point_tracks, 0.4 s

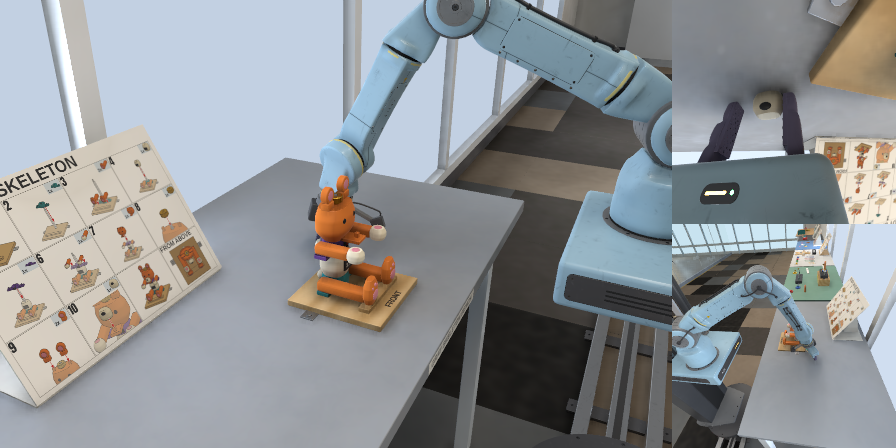R -28 47 1221, -25 88 40, 6 43 -90, 48. Camera 599, 0 -90 -44
0: (336.2, 191.9, 1.173)
1: (320.2, 239.0, 1.252)
2: (321.7, 255.1, 1.191)

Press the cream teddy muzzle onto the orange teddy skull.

0: (336.2, 192.0, 1.173)
1: (320.4, 242.0, 1.240)
2: (321.3, 251.7, 1.203)
